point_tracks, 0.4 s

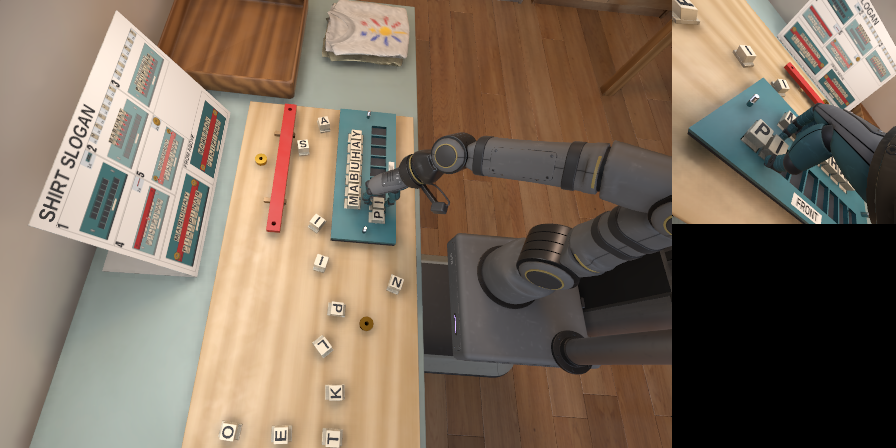R 91 -47 773, -3 38 92, -100 -8 0, 15, tips 13 19 105, 13 56 105, 6 37 54. Base. Camera 739, 7 -37 -93
0: (385.5, 173.6, 0.662)
1: (384.6, 202.2, 0.773)
2: (368.4, 200.9, 0.773)
3: (0.013, 0.019, 0.105)
4: (0.013, 0.056, 0.105)
5: (0.006, 0.037, 0.054)
base: (0.000, 0.000, 0.000)

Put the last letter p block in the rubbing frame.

0: (377.3, 163.0, 0.621)
1: (380.4, 195.0, 0.732)
2: (357.6, 193.2, 0.732)
3: (0.013, 0.012, 0.105)
4: (0.013, 0.066, 0.105)
5: (0.006, 0.037, 0.061)
